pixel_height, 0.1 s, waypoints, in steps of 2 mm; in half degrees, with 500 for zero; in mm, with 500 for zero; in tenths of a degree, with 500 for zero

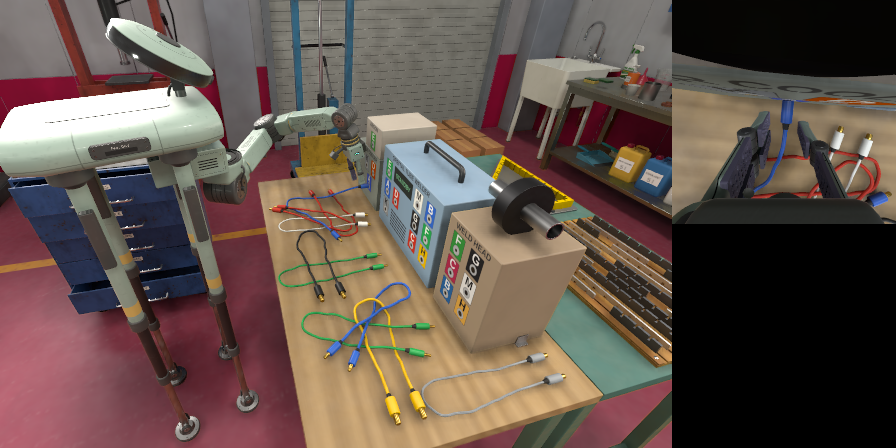R 89 623 1209, 24 97 9, 34 0 -94, 35. Base. Camera 1549, 0 57 82, 100 0 0

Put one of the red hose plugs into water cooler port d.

R347172468500455500500 B499500500
